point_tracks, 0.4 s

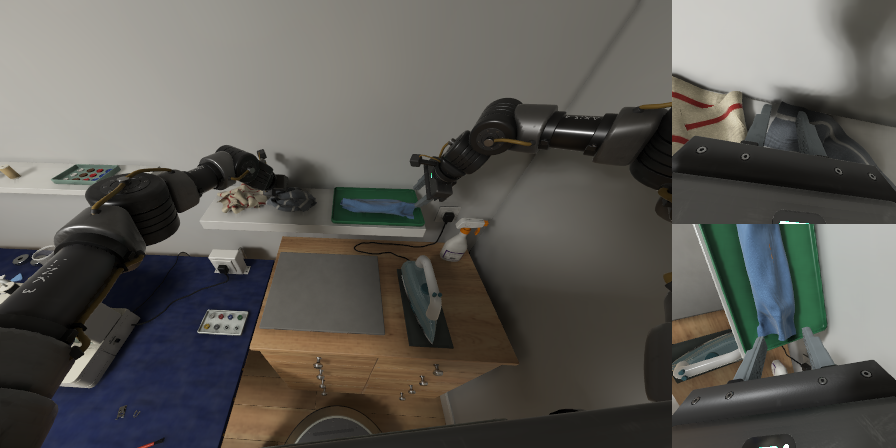R 256 -89 693, -19 34 92, 5 -93 35, 50. L -215 -136 839, 4 1 100, 100 5 -4, 35. Base. Head -5 45. Camera 1645, 0 -71 -71
0: (442.0, 173.3, 0.583)
1: (418.6, 204.6, 0.681)
2: (416.8, 184.4, 0.706)
10: (266.6, 180.0, 0.719)
11: (284.9, 186.9, 0.838)
12: (270.3, 186.3, 0.840)
base: (0.000, 0.000, 0.000)
head: (-0.087, 0.787)

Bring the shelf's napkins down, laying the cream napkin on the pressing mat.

0: (442.0, 173.3, 0.583)
1: (418.6, 204.6, 0.681)
2: (416.9, 184.4, 0.706)
10: (266.7, 180.3, 0.720)
11: (284.1, 187.1, 0.839)
12: (271.1, 186.5, 0.841)
